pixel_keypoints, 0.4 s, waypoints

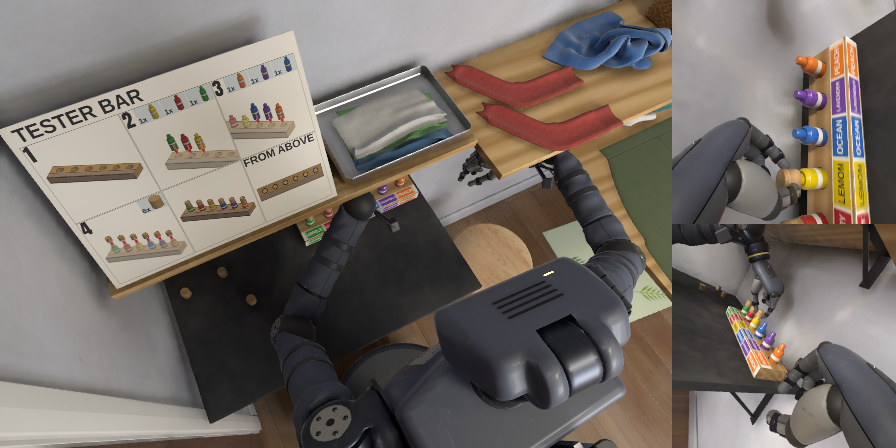R 360 -120 1177, -51 45 73, -86 -33 -39, 10, tips 15 29 124, 15 65 125, 6 43 74, -10 40 66, -21 39 60. L 34 -74 1136, -37 23 90, -44 81 -39, 7, tips 15 -32 124, 15 -64 125, 7 -44 66, -10 -42 59, -21 -40 54. Base. Camera 1085, 0 -43 -90

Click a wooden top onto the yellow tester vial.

Rt500501500i500499500m500500499l500500500 L532437503511462504513454501t500496499i500505499m500500500r500500500l500499499 B500500500
